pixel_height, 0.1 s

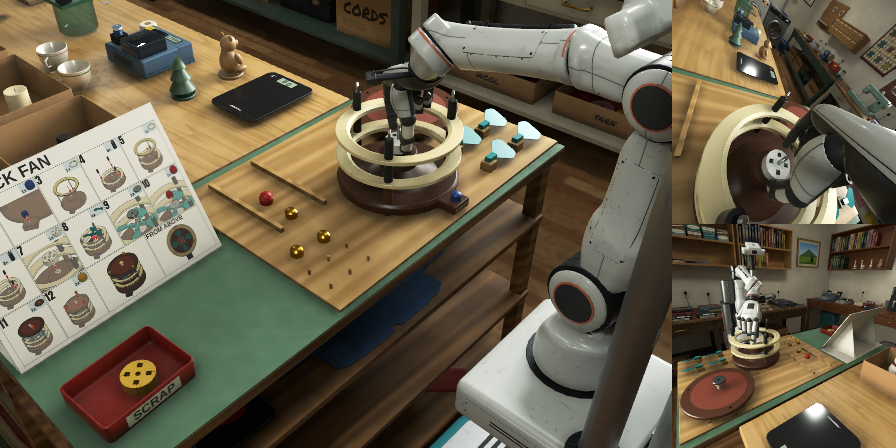R 106 756 1247, -1 100 4, -21 -4 98, 42, tips 21 23 176, 21 110 178, 9 62 105, -14 58 92, -30 55 83. Base. Camera 883, -2 62 78, 100 3 0

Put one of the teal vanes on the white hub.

R406117159500495500490t500510500i500491500m500500500r500499501l500500502 B500500500
